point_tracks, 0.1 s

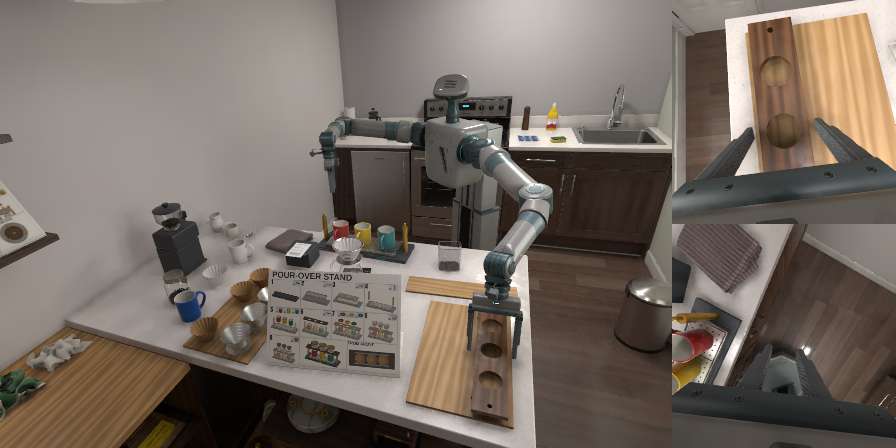R -17 -186 1995, 9 89 45, 9 -45 89, 44. L 463 375 1143, -3 99 14, -93 -8 36, 112. Base. Camera 923, -10 -89 -45
0: (329.5, 165.3, 1.941)
1: (331.2, 189.7, 1.967)
2: (332.4, 185.1, 2.024)
10: (494.0, 310.0, 1.126)
11: (467.0, 344.3, 1.167)
12: (514.7, 353.1, 1.120)
base: (0.000, 0.000, 0.000)

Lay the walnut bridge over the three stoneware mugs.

0: (329.5, 165.2, 1.942)
1: (331.2, 189.6, 1.967)
2: (332.4, 185.1, 2.024)
10: (493.9, 311.5, 1.130)
11: (466.9, 345.6, 1.170)
12: (514.5, 354.4, 1.123)
